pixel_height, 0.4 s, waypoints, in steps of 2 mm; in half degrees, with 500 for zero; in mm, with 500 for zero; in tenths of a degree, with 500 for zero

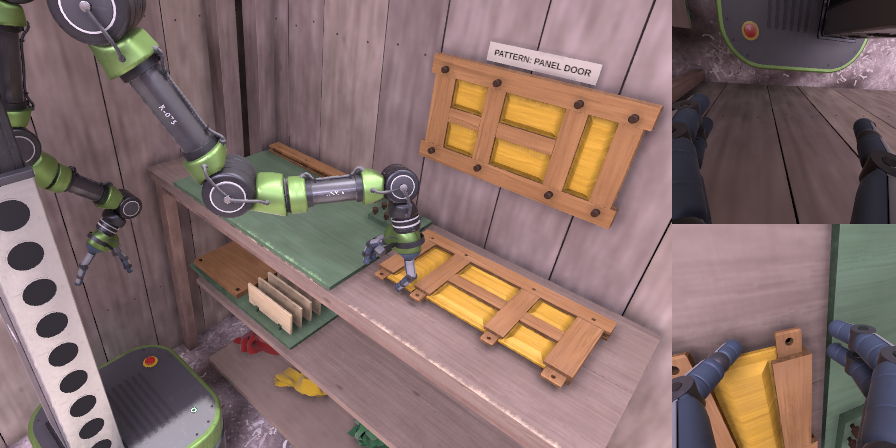R 149 691 872, -23 95 22, -68 -32 66, 79, tips 0 -48 146, 12 48 146, -12 48 147. L -668 956 1140, -12 98 -13, -68 -17 -72, 126, tips 0 75 145, 12 -74 147, -12 -74 147. Base. Camera 1574, 3 54 84, 100 -5 0

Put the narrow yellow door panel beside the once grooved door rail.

R385268444500500500501t500500499i500500500m500500500 L103273309500500499500 B500500500
